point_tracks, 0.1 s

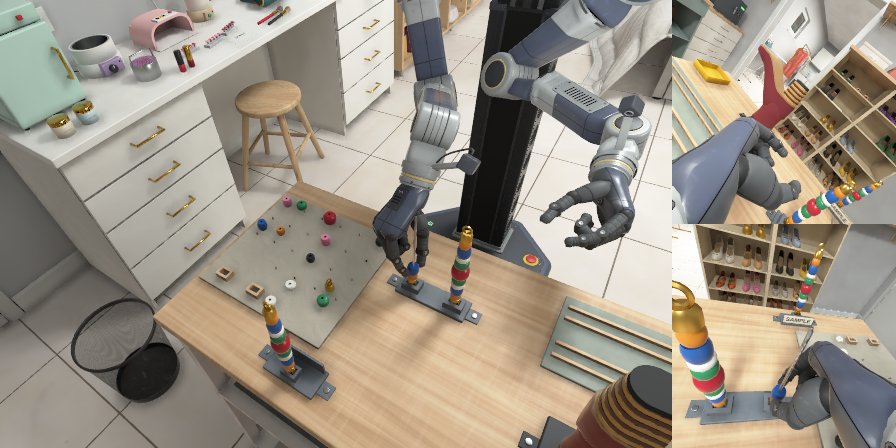R 131 72 739, 28 86 42, -85 43 -31, 10, tips 15 29 125, 15 62 126, 7 45 65, -10 42 58, -21 41 52. L 331 7 624, -91 41 -4, -32 -65 68, 21, tips 16 -21 125, 15 -72 125, 7 -44 74, -10 -40 66, -22 -39 60. Base. Camera 652, -9 -70 -71
0: (394.9, 203.3, 0.688)
1: (417.3, 260.4, 0.743)
2: (403.7, 268.3, 0.734)
3: (0.015, 0.029, 0.125)
4: (0.015, 0.062, 0.126)
5: (0.007, 0.045, 0.065)
6: (-0.010, 0.042, 0.058)
7: (-0.021, 0.041, 0.052)
10: (633.6, 194.1, 0.628)
11: (551.5, 218.5, 0.638)
12: (570.9, 237.2, 0.610)
13: (0.016, -0.021, 0.125)
14: (0.015, -0.072, 0.125)
15: (0.007, -0.044, 0.074)
16: (-0.010, -0.040, 0.066)
17: (-0.022, -0.039, 0.060)
base: (0.000, 0.000, 0.000)

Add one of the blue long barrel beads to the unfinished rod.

0: (395.1, 203.3, 0.688)
1: (418.6, 259.7, 0.744)
2: (402.7, 269.0, 0.733)
3: (0.015, 0.025, 0.125)
4: (0.014, 0.066, 0.126)
5: (0.006, 0.045, 0.065)
6: (-0.011, 0.042, 0.058)
10: (633.8, 194.1, 0.628)
11: (551.6, 218.6, 0.638)
12: (571.1, 237.4, 0.610)
14: (0.015, -0.071, 0.125)
15: (0.007, -0.044, 0.073)
17: (-0.021, -0.039, 0.060)
